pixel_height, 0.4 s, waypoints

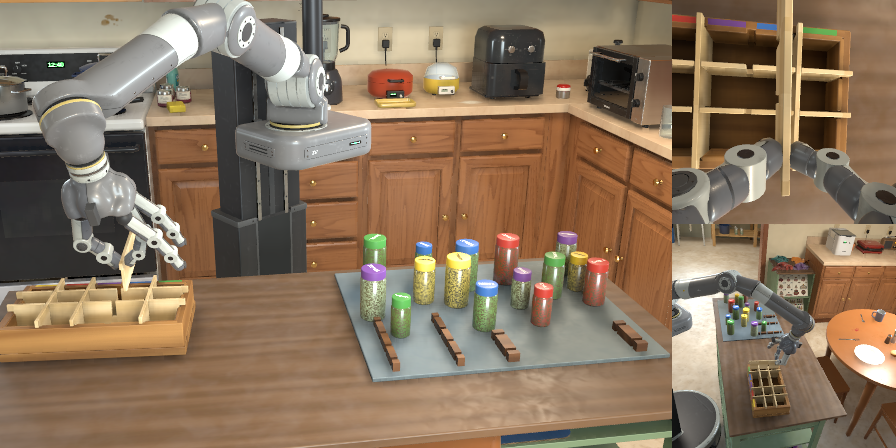R -361 486 1156, 9 94 33, 99 -12 7, 0, tips 0 -12 175, 30 94 176, 0 11 177, -30 97 176. Base. Camera 660, 0 35 94, 100 0 0

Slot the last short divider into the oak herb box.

R102271152500503501501t500520490i500500500m500470483r500500500 B500500500
